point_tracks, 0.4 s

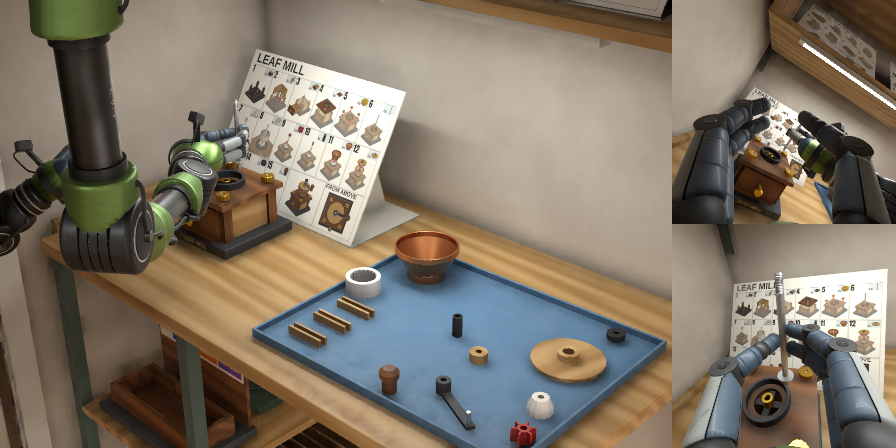R -182 -161 1878, 51 -40 76, 86 20 -47, 4, tips 0 -12 145, 12 10 146, -12 9 147. L -404 -151 1783, 55 -67 50, 59 -12 -80, 30, tips 0 24 145, 12 -23 146, -12 -23 146. Base. Camera 880, -3 -90 -44
0: (193.8, 157.0, 1.787)
1: (229.0, 132.8, 1.884)
2: (239.7, 134.9, 1.873)
3: (0.000, -0.012, 0.145)
4: (0.012, 0.010, 0.146)
5: (-0.012, 0.009, 0.147)
10: (51.1, 180.0, 1.722)
11: (105.0, 131.9, 1.763)
12: (93.2, 137.5, 1.803)
13: (0.000, 0.024, 0.145)
14: (0.012, -0.023, 0.146)
15: (-0.012, -0.023, 0.146)
base: (0.000, 0.000, 0.000)

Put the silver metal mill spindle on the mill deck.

0: (182.0, 161.1, 1.804)
1: (214.9, 136.5, 1.903)
2: (224.1, 138.1, 1.895)
3: (0.000, -0.005, 0.143)
4: (0.012, 0.005, 0.145)
5: (-0.012, 0.002, 0.145)
10: (51.0, 180.0, 1.722)
11: (105.0, 131.9, 1.763)
12: (93.2, 137.5, 1.803)
